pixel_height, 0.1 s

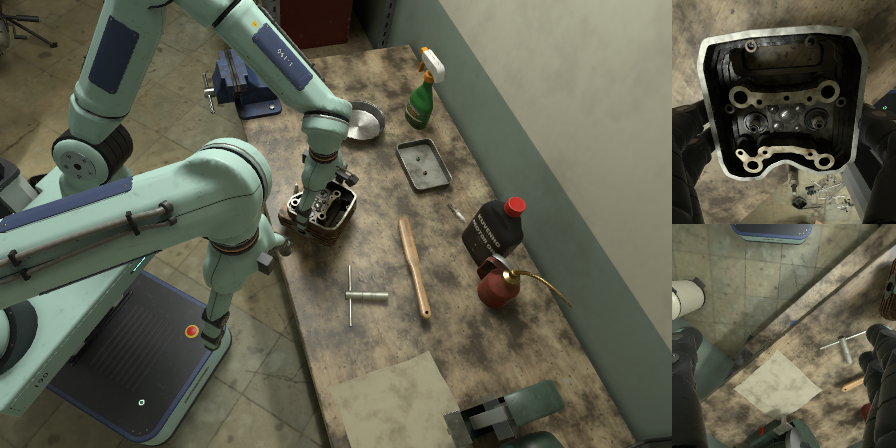R -81 659 256, 0 100 0, 46 0 89, 152, tips 0 -92 177, 15 90 178, -15 90 178. L 37 893 577, 0 100 0, -48 0 -88, 126, tips 0 76 177, 15 -72 179, -15 -74 179. Camera 988, 8 86 50, 100 -9 0

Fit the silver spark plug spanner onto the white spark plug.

R246288329 L318196107500527500485t500469501i500526501m500525502
